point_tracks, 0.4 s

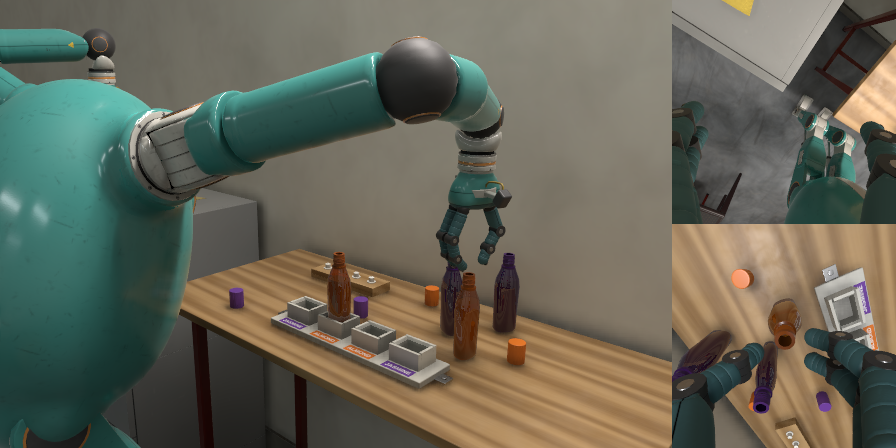R 224 56 1025, 0 96 27, -90 12 -42, 34, tips 0 -26 146, 12 25 147, -12 25 147. L -535 -177 1447, 0 97 26, 97 7 -24, 126, tips 0 75 145, 12 -74 147, -12 -74 147. Base. Camera 501, 0 -97 -26
0: (474.2, 186.1, 0.993)
1: (482.8, 254.5, 1.037)
2: (456.6, 259.0, 1.014)
3: (0.000, -0.026, 0.146)
4: (0.012, 0.025, 0.147)
5: (-0.012, 0.025, 0.147)
10: (102.3, 95.5, 1.416)
11: (134.7, 148.8, 1.429)
12: (80.1, 146.4, 1.465)
13: (0.000, 0.075, 0.145)
14: (0.012, -0.074, 0.147)
15: (-0.012, -0.074, 0.147)
base: (0.000, 0.000, 0.000)

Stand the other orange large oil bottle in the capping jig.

0: (473.5, 205.6, 1.004)
1: (479.4, 273.0, 1.045)
2: (458.8, 276.8, 1.027)
3: (0.000, -0.020, 0.146)
4: (0.012, 0.020, 0.147)
5: (-0.012, 0.020, 0.147)
10: (102.4, 95.5, 1.416)
11: (134.8, 148.8, 1.429)
12: (80.2, 146.4, 1.465)
